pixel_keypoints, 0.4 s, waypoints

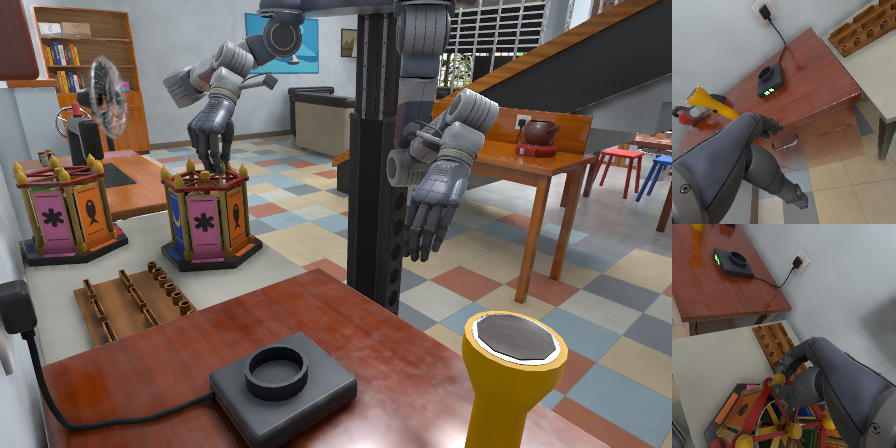R -247 -124 871, -1 93 37, -29 35 -89, 13, tips 15 33 125, 24 62 126, 6 61 125, -10 41 60, -21 40 54. L 156 28 716, -1 93 37, 60 -29 74, 96, tips 15 12 123, 21 -106 124, 4 -106 125, -13 -107 122, -28 -104 102. Base. Camera 1181, 1 -93 -37

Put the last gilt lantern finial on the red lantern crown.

R379330503386415496382418509t501507498i500497500m500497499r500500500l500500500 L594423500 B500500500
